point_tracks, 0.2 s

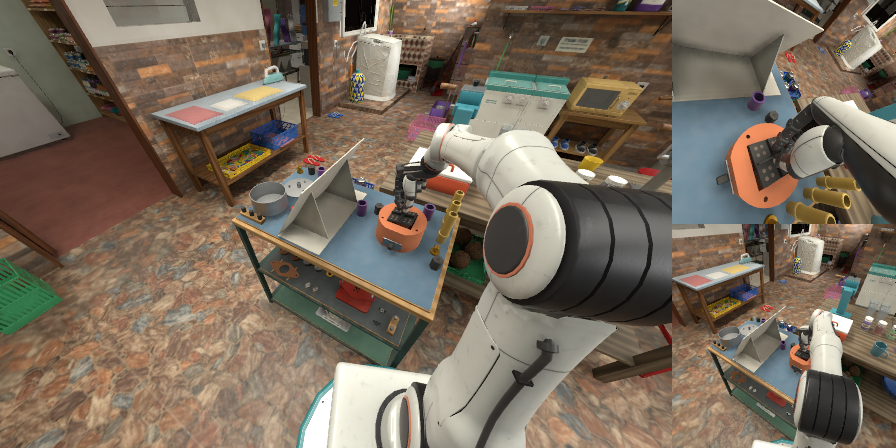R 238 -62 787, 5 79 61, -18 -60 78, 2, tips 22 53 177, 33 75 178, 8 78 179, -14 61 80, -31 59 72. Base. Camera 666, 0 -71 -71
0: (407.8, 173.7, 0.713)
1: (404.2, 206.9, 0.778)
2: (401.6, 203.6, 0.795)
3: (0.022, 0.053, 0.177)
4: (0.033, 0.075, 0.178)
5: (0.008, 0.078, 0.179)
6: (-0.014, 0.061, 0.080)
7: (-0.031, 0.059, 0.072)
base: (0.000, 0.000, 0.000)

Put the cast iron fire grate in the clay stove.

0: (408.6, 176.0, 0.712)
1: (404.1, 208.3, 0.781)
2: (401.8, 205.1, 0.796)
3: (0.021, 0.063, 0.174)
4: (0.033, 0.071, 0.177)
5: (0.008, 0.070, 0.175)
6: (-0.014, 0.061, 0.079)
7: (-0.030, 0.059, 0.072)
